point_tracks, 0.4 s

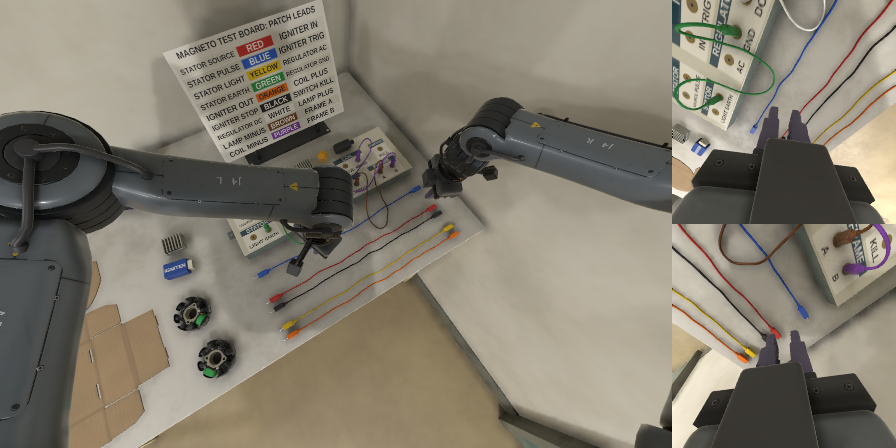R 251 -91 721, 0 21 98, -10 -97 20, 20. L -53 51 659, -14 30 94, 75 65 -9, 18. Base. Head -3 66. Camera 736, 0 -40 -92
0: (447.7, 171.2, 0.604)
1: (430.7, 196.0, 0.717)
2: (428.1, 181.8, 0.725)
10: (317.1, 230.5, 0.546)
11: (318.9, 248.9, 0.658)
12: (307.3, 238.7, 0.661)
base: (0.000, 0.000, 0.000)
head: (-0.052, 1.159)

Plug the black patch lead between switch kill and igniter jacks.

0: (438.2, 188.2, 0.619)
1: (433.7, 207.9, 0.730)
2: (428.7, 196.2, 0.738)
10: (308.4, 257.5, 0.554)
11: (303.3, 280.0, 0.653)
12: (294.4, 268.8, 0.659)
head: (-0.053, 1.159)
